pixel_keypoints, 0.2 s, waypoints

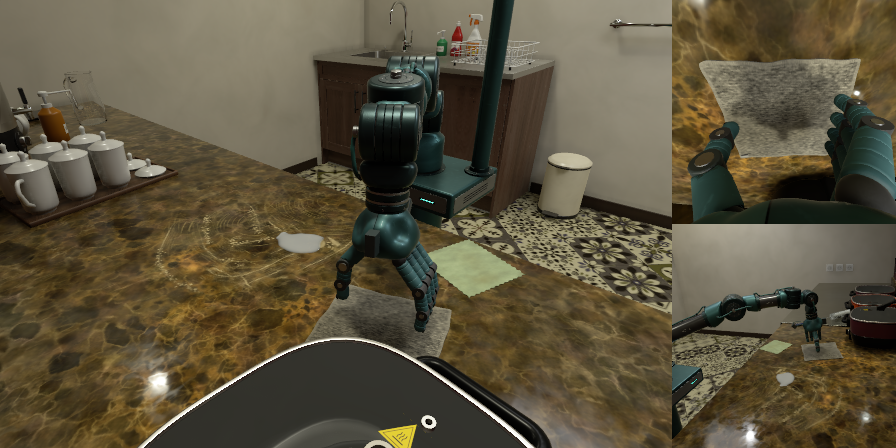R 71 112 621, 1 93 36, 91 14 -38, 112, tips 0 -66 144, 35 64 147, 12 64 147, -12 64 147, -35 64 147. Camera 450, -3 -88 -48

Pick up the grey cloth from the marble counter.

R547518511506613508586641512t500500500i500499499m500499499r500499499l500499499
